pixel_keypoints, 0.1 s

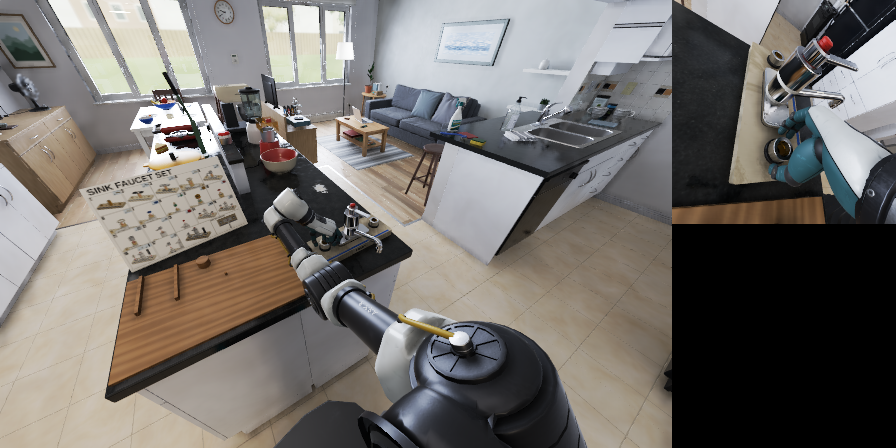R -39 68 821, 0 78 63, 99 -10 13, 49, tips 15 14 124, 24 78 126, 6 79 125, -10 41 59, -22 41 54. Base. Head -42 38. Camera 624, 0 -78 -63

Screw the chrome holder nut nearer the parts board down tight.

R487487499482531489495521509t500502500i500500499m500499501r500499504l501500501 B500500500
